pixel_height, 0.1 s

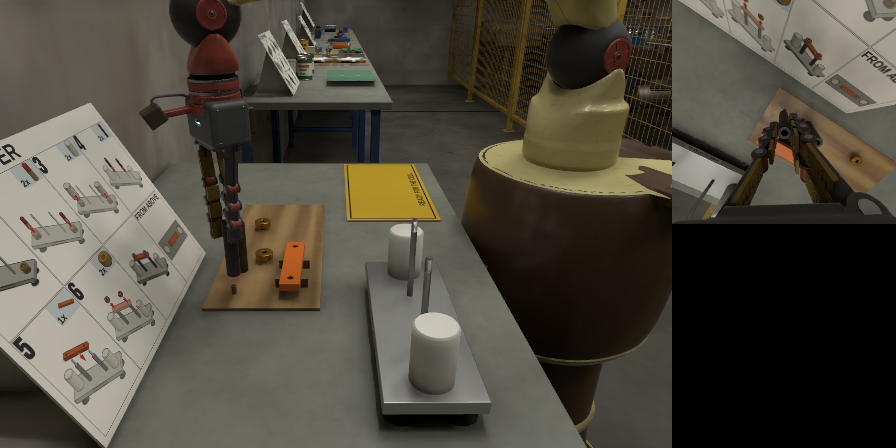R -150 292 651, 2 100 1, -57 0 82, 18. Camera 410, 0 41 91, 100 0 0

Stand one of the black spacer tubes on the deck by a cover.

R237196166500496500493
